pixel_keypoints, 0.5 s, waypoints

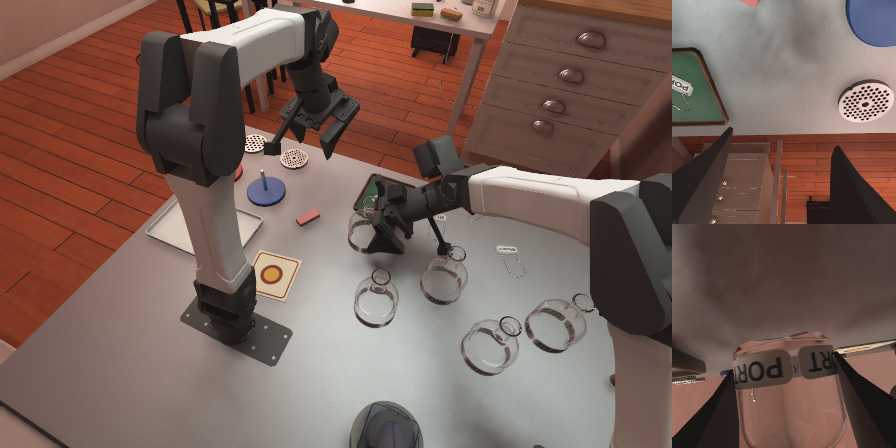R 76 22 717, -81 28 52, -11 79 -60, 73. L -46 -160 727, 20 38 90, -75 -53 39, 75. Camera 605, 0 -61 -79

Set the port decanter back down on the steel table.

R590490503536488505534546499 L459325500461369500494399500
